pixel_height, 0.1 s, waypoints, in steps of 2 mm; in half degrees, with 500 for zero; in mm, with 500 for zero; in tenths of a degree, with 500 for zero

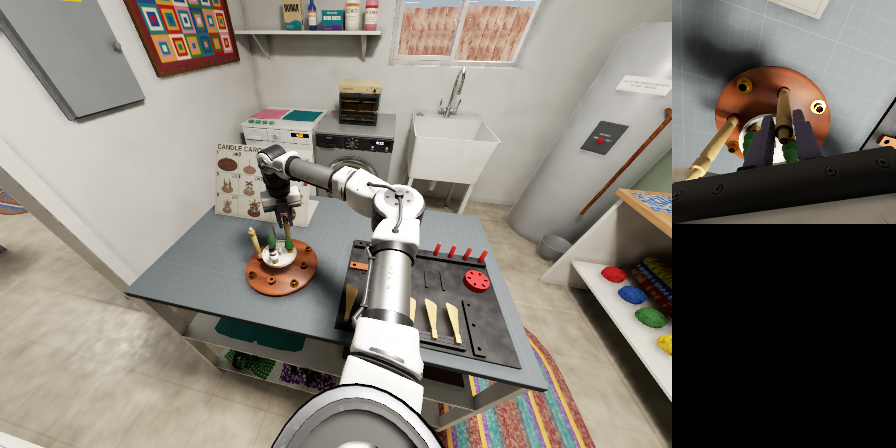R -166 487 559, 0 100 1, 95 0 30, 22. Base. Camera 1441, 0 66 75, 100 0 0

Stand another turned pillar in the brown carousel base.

R285222477498500500505 B500500500
